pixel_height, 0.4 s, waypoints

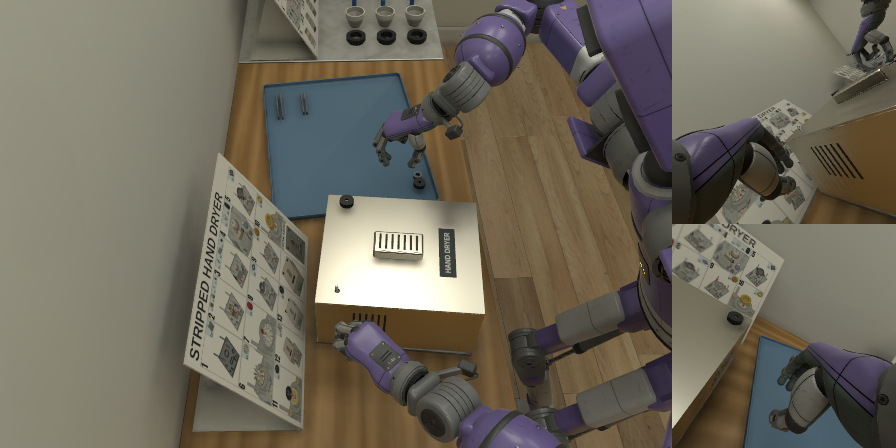R 118 869 872, 1 100 1, -96 1 27, 35, tips 15 22 124, 23 72 125, 6 72 125, -10 40 66. L 14 896 466, -41 82 41, 58 58 -57, 12, tips 15 -33 125, 23 -60 126, 6 -60 125, -10 -40 66. Base. Camera 1027, -1 78 63, 100 1 0

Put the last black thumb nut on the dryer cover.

R411159126500442500499t500500500i500500500m500500500r500500499 L351344131500500500501t500500500i500500500m500500500r500500500 B500500500
